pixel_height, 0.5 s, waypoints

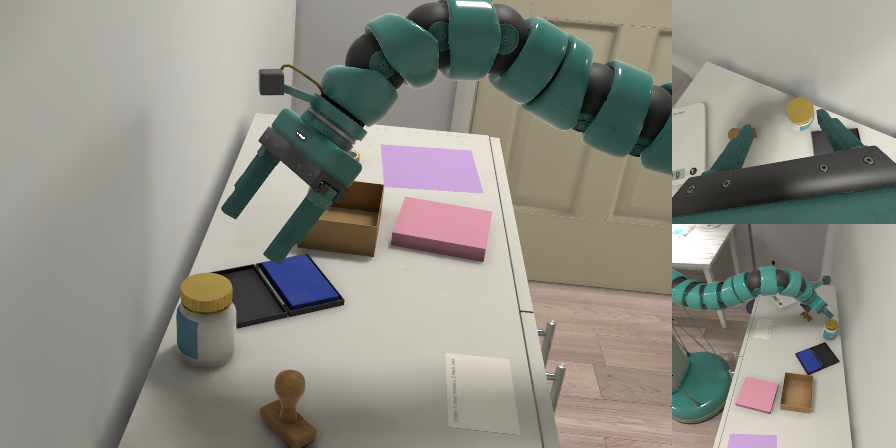R -52 473 800, -55 77 -33, -53 -2 85, 88. Camera 644, 4 50 87, 100 -7 0

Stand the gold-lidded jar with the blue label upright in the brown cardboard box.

R244246131493514508500
